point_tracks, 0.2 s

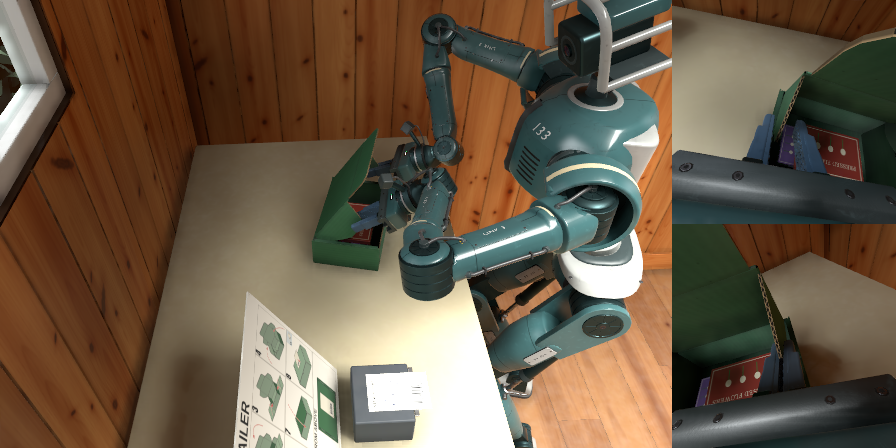R 90 -134 1452, -86 19 48, 26 -63 73, 2. L 51 -6 1285, -78 35 52, 14 -71 69, 24. Base. Camera 1023, -2 -73 -69
0: (413.5, 159.2, 1.395)
1: (369.2, 173.1, 1.444)
2: (371.1, 168.1, 1.460)
10: (402.2, 200.7, 1.223)
11: (358.8, 213.7, 1.301)
12: (356.6, 227.5, 1.270)
base: (0.000, 0.000, 0.000)

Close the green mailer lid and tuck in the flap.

0: (413.6, 159.7, 1.395)
1: (369.3, 172.9, 1.445)
2: (371.1, 168.4, 1.460)
10: (408.8, 195.9, 1.210)
11: (365.4, 209.7, 1.289)
12: (362.6, 222.9, 1.258)
